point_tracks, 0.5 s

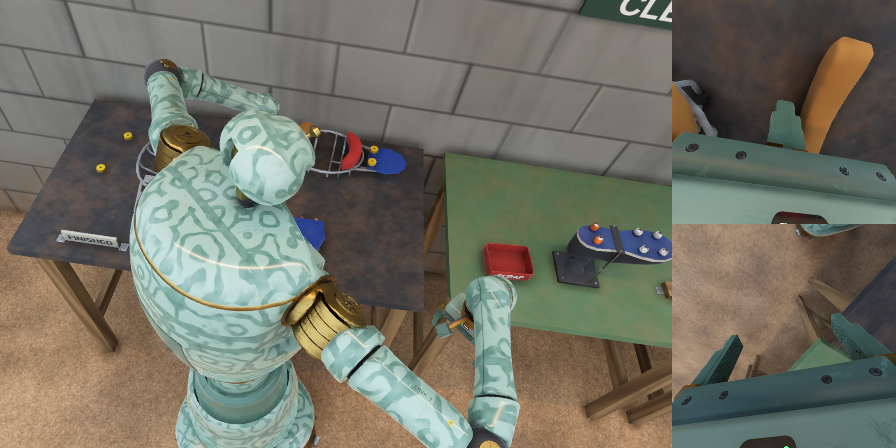R 268 257 1105, -11 58 81, -65 -66 38, 110. L -228 -210 1585, -11 59 80, -99 -8 -8, 0. Base. Camera 1218, 11 -58 -81
0: (474.0, 315.6, 1.008)
1: (477.8, 361.1, 1.080)
2: (434.6, 317.3, 1.130)
10: (263.3, 129.3, 1.488)
11: (260.2, 156.8, 1.584)
12: (266.5, 157.4, 1.585)
base: (0.000, 0.000, 0.000)

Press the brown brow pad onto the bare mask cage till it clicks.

0: (474.1, 315.6, 1.009)
1: (477.9, 361.2, 1.081)
2: (434.6, 317.4, 1.130)
10: (257.5, 128.0, 1.485)
11: (254.7, 155.6, 1.580)
12: (261.1, 156.2, 1.582)
